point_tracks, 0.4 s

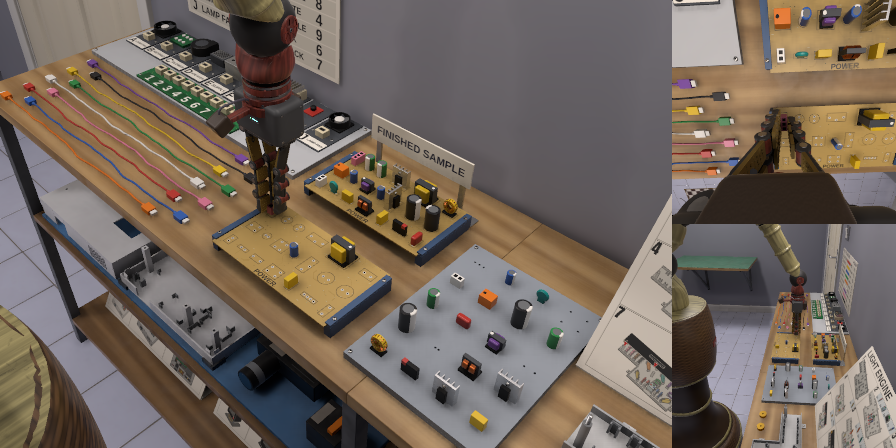R -92 -38 1007, -1 76 65, 71 46 -53, 9. Camera 668, 1 -76 -65
0: (269.2, 130.0, 0.929)
1: (267.3, 193.6, 1.015)
2: (280.2, 202.2, 1.000)

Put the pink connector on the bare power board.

0: (269.9, 131.7, 0.932)
1: (264.6, 192.9, 1.021)
2: (284.2, 205.9, 0.998)
